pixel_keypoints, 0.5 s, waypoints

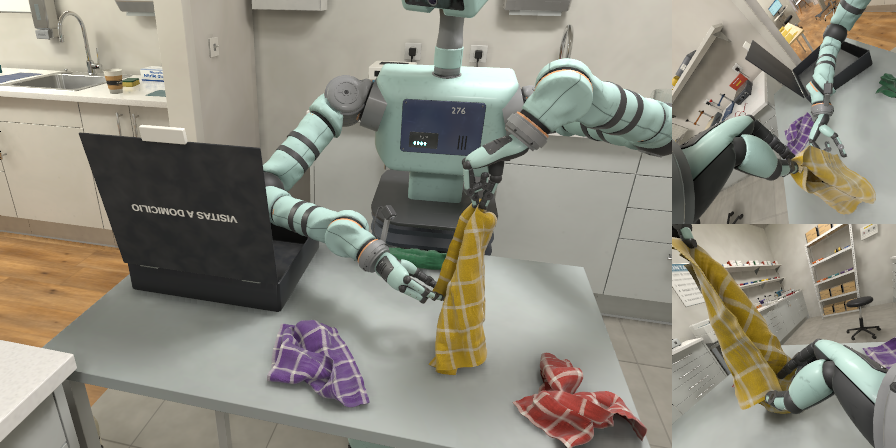R 180 120 918, 91 40 12, -7 42 -90, 12, tips 12 22 105, 13 56 105, 5 37 62. L 227 -35 817, -1 90 43, 100 -2 5, 0, tips 11 -31 105, 15 -42 105, 5 -38 53. Base. Camera 598, 1 -90 -43

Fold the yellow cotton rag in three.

R540559500599592497600604503t500506500i500494500m500500500 L650355500t504482493i503514493m500500500 B500500500
